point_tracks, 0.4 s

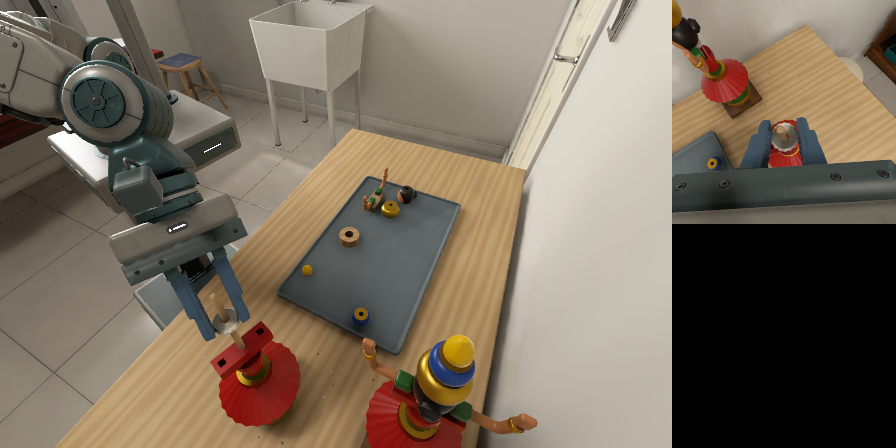R -119 100 338, 35 92 20, -85 40 -35, 27. Base. Camera 596, -2 -70 -72
0: (171.8, 212.7, 0.315)
1: (243.7, 306.0, 0.346)
2: (200.9, 328.2, 0.330)
base: (0.000, 0.000, 0.000)

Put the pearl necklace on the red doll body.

0: (190.9, 246.8, 0.354)
1: (243.5, 333.5, 0.381)
2: (227.4, 342.4, 0.374)
